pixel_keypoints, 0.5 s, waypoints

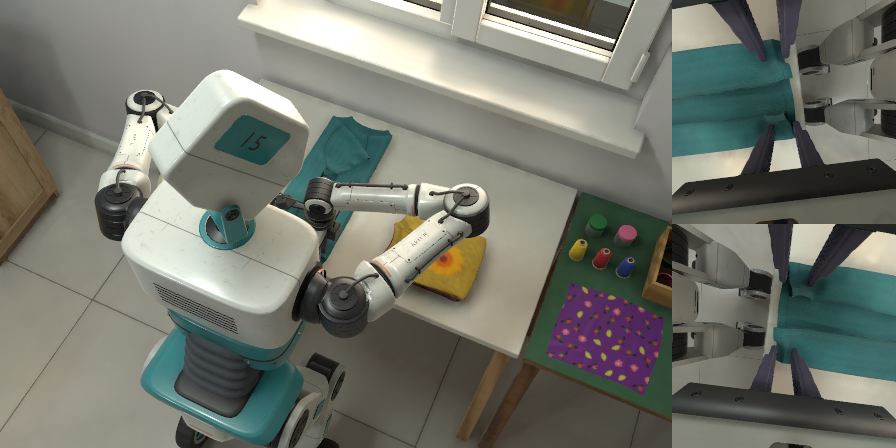R -42 71 1745, -4 50 87, 42 -78 47, 25. L -160 22 1777, 6 54 84, -43 78 -47, 34. Base. Camera 1541, -1 -52 -85

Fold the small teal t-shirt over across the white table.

R483503503479550504487532502 L428467503431518505438501500 B500500500
